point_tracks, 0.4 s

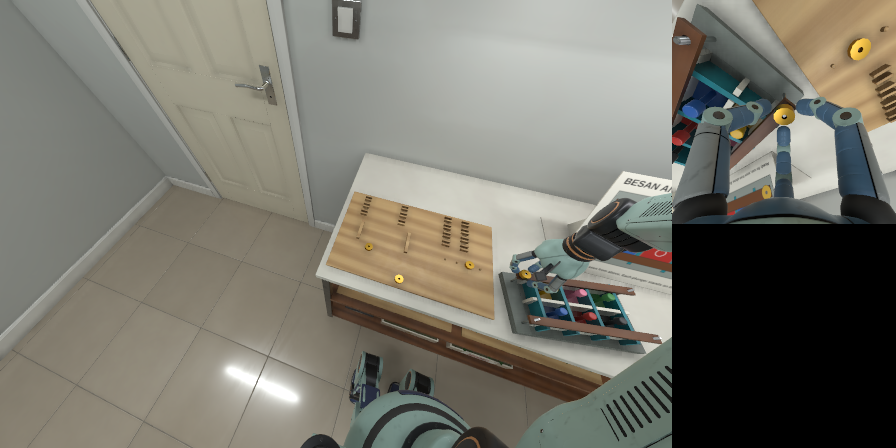R 522 135 610, 1 53 85, -3 -85 53, 34, tips 0 -25 146, 22 12 146, -22 12 146. Base. Head 19 58. Camera 1473, 0 -54 -84
0: (564.3, 254.4, 0.508)
1: (531.3, 282.3, 0.596)
2: (521.8, 263.3, 0.624)
3: (0.000, -0.025, 0.146)
4: (0.022, 0.012, 0.146)
5: (-0.022, 0.012, 0.146)
base: (0.000, 0.000, 0.000)
head: (0.337, 1.004)

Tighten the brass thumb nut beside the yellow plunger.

0: (564.8, 254.5, 0.508)
1: (537.5, 278.0, 0.602)
2: (515.9, 267.4, 0.618)
